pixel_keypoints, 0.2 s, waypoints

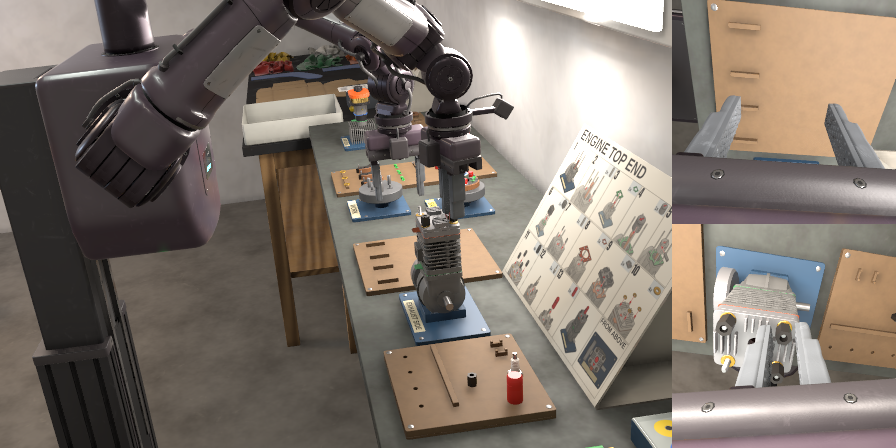R 181 -25 1180, 10 92 37, 32 33 -89, 18. L 122 -63 1456, 11 92 37, 99 -13 4, 69. Base. Camera 630, -11 -92 -38

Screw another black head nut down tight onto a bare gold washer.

R611363500604474492627475509 L557359499585445499539454500 B500500500
